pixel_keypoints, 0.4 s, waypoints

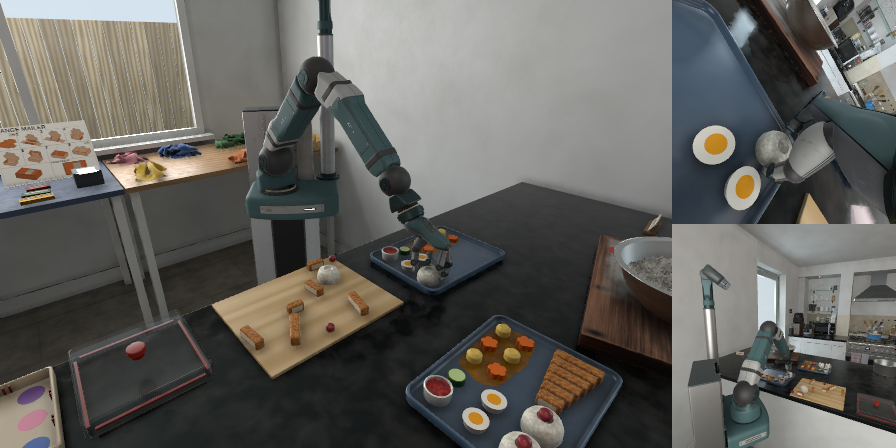R 226 118 918, -7 95 31, 81 24 -54, 32, tips 15 14 124, 15 77 125, 7 44 68. Base. Camera 523, -1 -91 -42

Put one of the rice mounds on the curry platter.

R599501501581566503602577498t500495500i500506500m500500503 B500500500
